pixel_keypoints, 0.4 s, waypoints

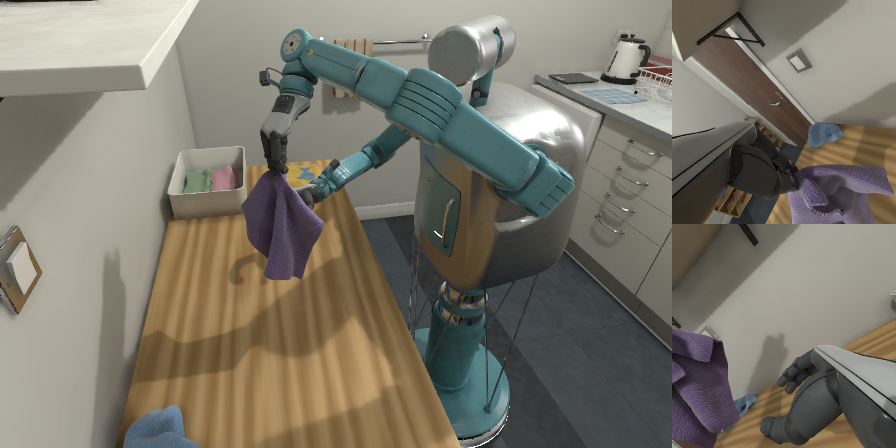R -112 -14 1073, -2 70 -72, -100 -2 2, 44, tips 15 17 124, 21 76 126, 4 77 125. L -109 -104 793, -3 87 49, 28 -47 84, 0, tips 15 -38 125, 22 -51 126, 5 -40 121. Base. Camera 772, 0 -83 -56

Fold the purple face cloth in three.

R460446500467491500445490500t500500500i500500500m500499500 L439323500t507457476i495529484m500504497
